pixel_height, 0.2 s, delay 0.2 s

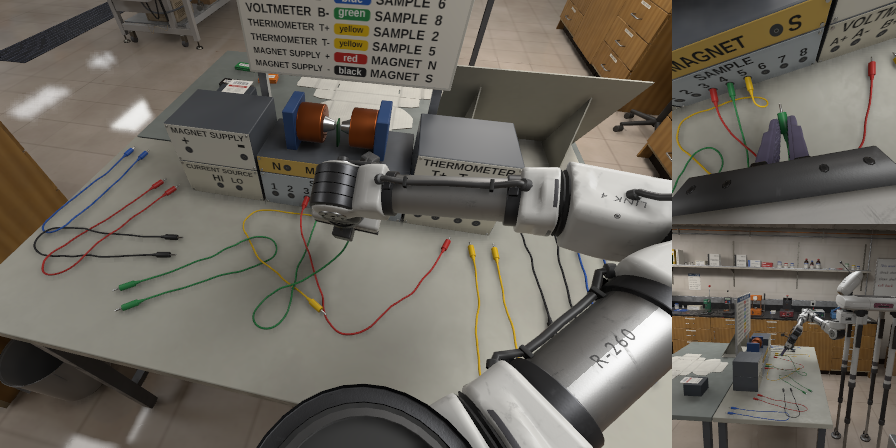R 35 487 428, 15 86 49, 96 0 -29, 12. Base. Head 12 49. Camera 595, 0 75 66, 100 0 0

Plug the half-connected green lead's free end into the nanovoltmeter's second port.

R403232096500495499489 B500500500 E501499
